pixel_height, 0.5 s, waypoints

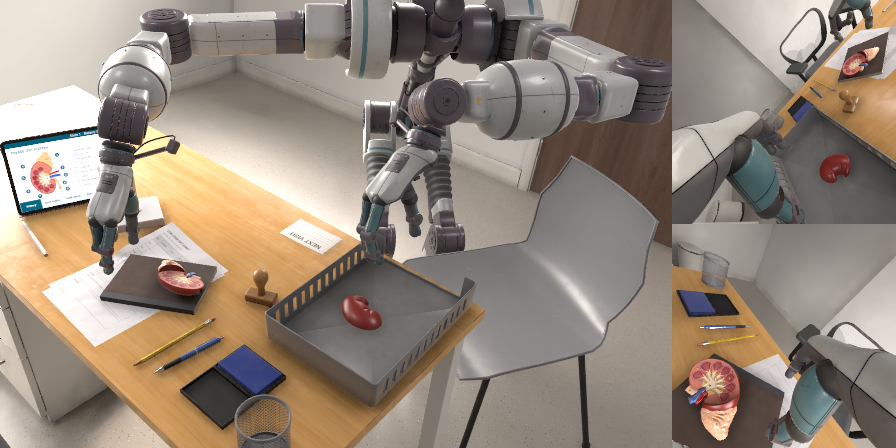R -390 746 952, -1 100 0, -22 -1 -98, 51, tips 21 10 154, 21 107 155, 9 54 92. L 132 647 885, 16 97 -18, 72 0 69, 94, tips 21 -1 154, 30 -115 155, 6 -116 155. Camera 839, 2 57 82, 100 -4 0

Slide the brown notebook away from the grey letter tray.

R175250103501501500502t500499500i500500500m500500499 L392240190500500500499t500500500i500500500m500501500
